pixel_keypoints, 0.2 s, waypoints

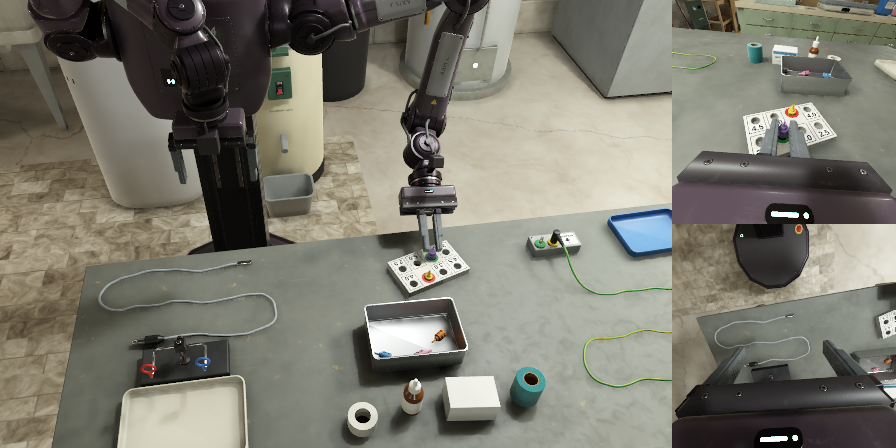R -203 -87 1028, 0 70 71, 100 -5 5, 110. L 193 43 1186, 5 94 -33, -100 4 -5, 14. Camera 917, 0 -70 -71

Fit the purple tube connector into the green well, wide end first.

R372338500345426500420422500 L589449502588531502602530502
